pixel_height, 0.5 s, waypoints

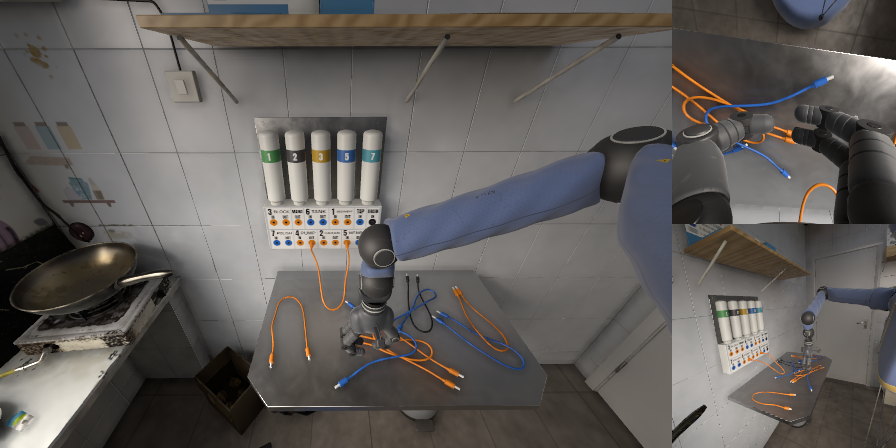R 88 656 418, 0 100 4, -100 0 -7, 21, tips 0 -23 158, 15 21 160, -15 20 159. Base. Head 7 31. Camera 772, 0 51 86, 100 0 0

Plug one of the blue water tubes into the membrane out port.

R362350119502416501498t500501500i500499500m500500501 B500500500 E500500
